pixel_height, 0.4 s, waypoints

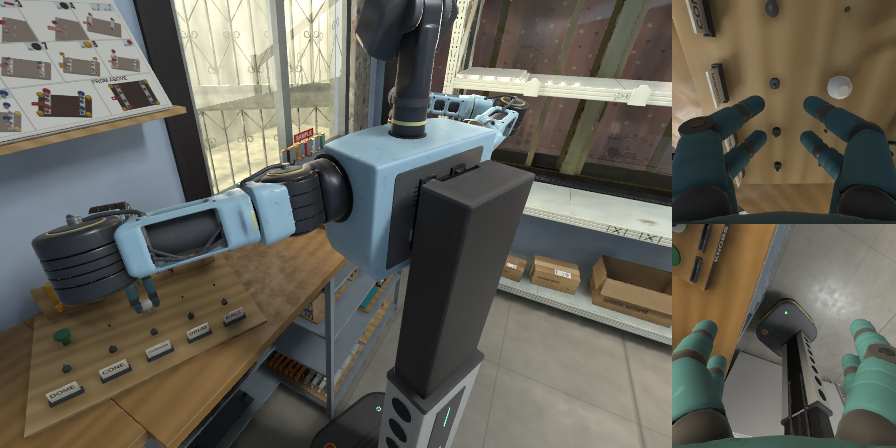R 188 405 1012, 0 100 0, 100 0 -10, 112, tips 19 -66 131, 19 66 131, -19 66 131, -19 -66 131. L -457 565 583, 0 100 0, -57 0 82, 33, tips 18 24 131, 19 -24 131, -19 -24 131, -19 24 131. Base. Camera 676, 0 52 86, 100 0 0

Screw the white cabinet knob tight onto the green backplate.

R392169271500500500500i500500500m500500500r500500500 L148292079500501499504t500502500i500498500m500499500r500503500 B500500500
